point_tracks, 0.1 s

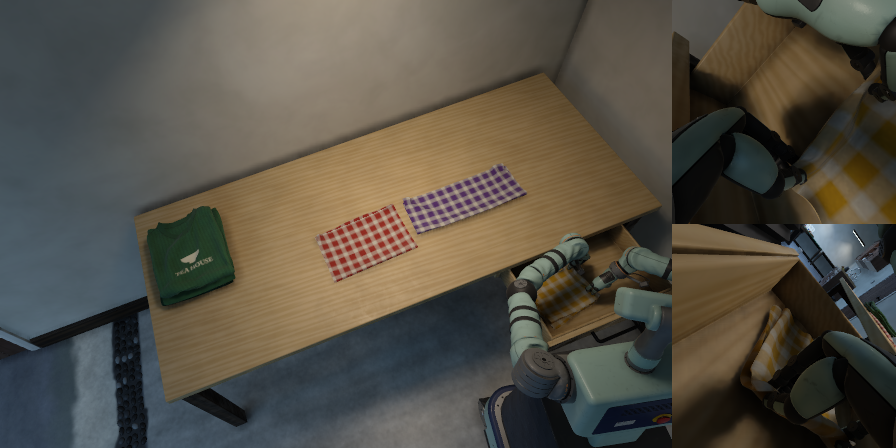R 925 247 1726, -2 54 84, -94 28 -20, 0, tips 12 24 104, 18 36 103, 3 37 105. L 885 157 1783, -8 57 82, -91 29 -29, 0, tips 14 -24 104, 18 -37 104, 4 -35 103. Base. Camera 2394, -9 -50 -86
0: (607.4, 276.6, 1.625)
1: (593.1, 290.5, 1.728)
2: (588.4, 292.2, 1.724)
3: (0.012, 0.024, 0.104)
4: (0.018, 0.036, 0.103)
5: (0.003, 0.037, 0.105)
10: (588.6, 248.1, 1.684)
11: (570.0, 265.9, 1.780)
12: (574.1, 264.2, 1.785)
13: (0.014, -0.024, 0.104)
14: (0.018, -0.037, 0.104)
15: (0.004, -0.035, 0.103)
base: (0.000, 0.000, 0.000)

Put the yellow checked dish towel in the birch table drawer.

0: (607.3, 276.6, 1.626)
1: (593.0, 290.5, 1.729)
2: (588.4, 292.2, 1.725)
3: (0.016, 0.054, 0.091)
4: (0.014, 0.019, 0.093)
5: (0.005, 0.028, 0.099)
13: (0.016, -0.054, 0.091)
14: (0.015, -0.020, 0.093)
15: (0.005, -0.028, 0.099)
